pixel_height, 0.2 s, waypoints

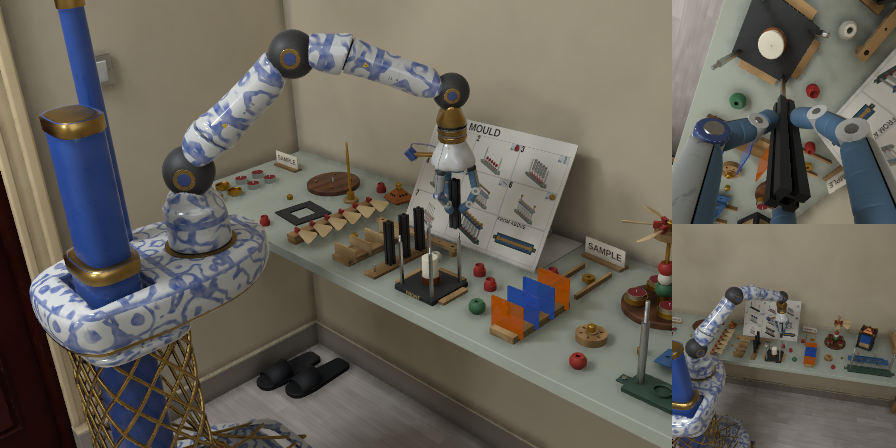R 197 694 1550, 1 100 0, 75 -1 66, 14, tips 0 -14 146, 14 7 146, -14 8 146. Base. Camera 891, -3 42 91, 100 8 0

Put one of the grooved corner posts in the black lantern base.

R457206196500500499486t500511494i481491489m520492489 B501500500
